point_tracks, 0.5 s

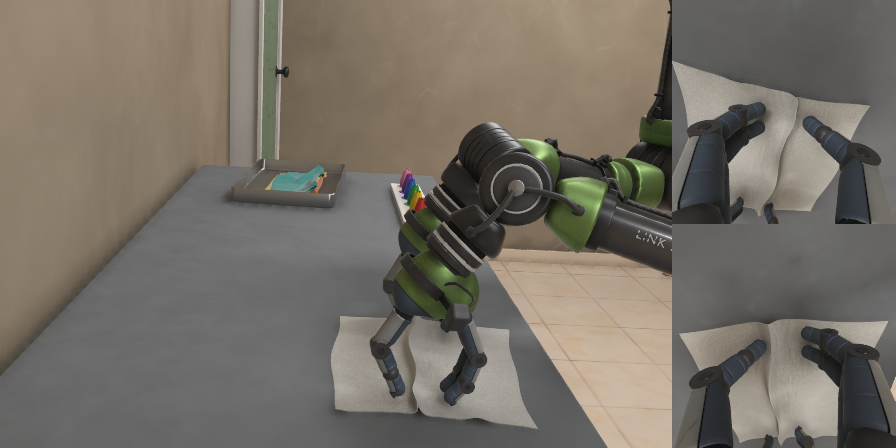R 125 127 933, -4 96 28, 100 5 -4, 38, tips 0 -28 146, 12 27 147, -12 27 147. L 98 177 745, -7 96 28, -100 -5 -7, 41, tips 0 30 145, 12 -28 147, -12 -28 147. Base. Camera 397, 5 -96 -28
0: (432.4, 231.9, 0.899)
1: (404.4, 313.5, 0.934)
2: (446.4, 316.0, 0.932)
3: (0.000, -0.028, 0.146)
4: (0.012, 0.027, 0.147)
5: (-0.012, 0.027, 0.147)
10: (435.6, 281.9, 0.711)
11: (396.1, 382.3, 0.743)
12: (450.5, 384.2, 0.747)
13: (0.000, 0.030, 0.145)
14: (0.012, -0.028, 0.147)
15: (-0.012, -0.028, 0.147)
base: (0.000, 0.000, 0.000)

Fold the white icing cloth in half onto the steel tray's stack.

0: (433.1, 233.8, 0.899)
1: (404.5, 315.1, 0.934)
2: (446.5, 317.9, 0.932)
10: (435.6, 286.4, 0.713)
11: (396.0, 386.5, 0.744)
12: (450.5, 388.4, 0.749)
14: (0.012, -0.028, 0.146)
15: (-0.012, -0.029, 0.147)
